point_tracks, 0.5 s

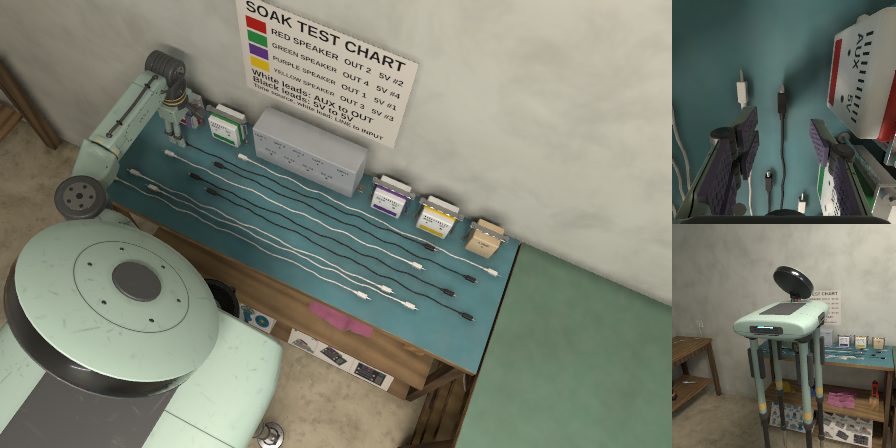R -419 -255 1375, -11 41 90, 41 -81 42, 52. Base. Camera 1225, 7 -43 -90
0: (174.5, 102.7, 1.266)
1: (175.4, 139.9, 1.360)
2: (189.5, 120.8, 1.390)
base: (0.000, 0.000, 0.000)

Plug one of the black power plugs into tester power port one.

0: (176.6, 111.7, 1.298)
1: (180.5, 143.3, 1.398)
2: (188.1, 132.9, 1.415)
